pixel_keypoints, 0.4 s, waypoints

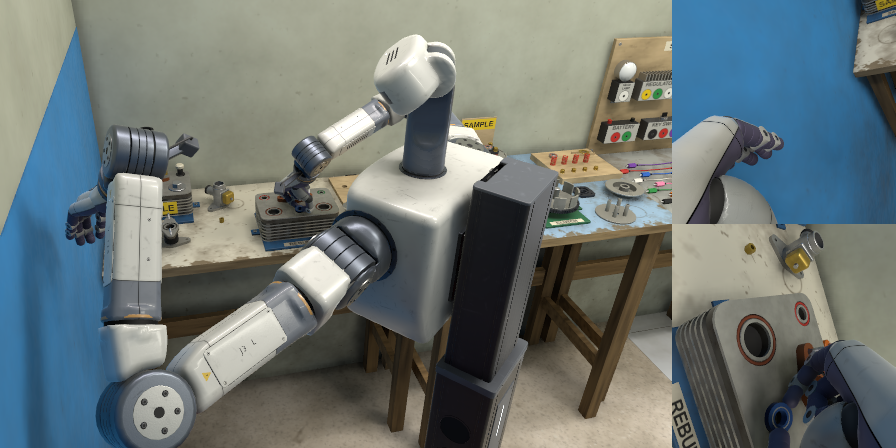R -89 -38 1601, 26 72 64, -71 -31 64, 9, tips 17 29 107, 18 63 108, 7 44 65, -10 42 57, -22 41 52. L -339 35 963, -3 85 52, 79 34 -51, 96, tips 15 12 123, 21 -106 124, 4 -106 125, -13 -107 122, -28 -104 102. Base. Camera 879, 3 -86 -52

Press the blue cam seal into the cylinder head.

R451424501468479503462477499t500503498i501495498m500500500r500500500l500500500 L271430500 B500500500
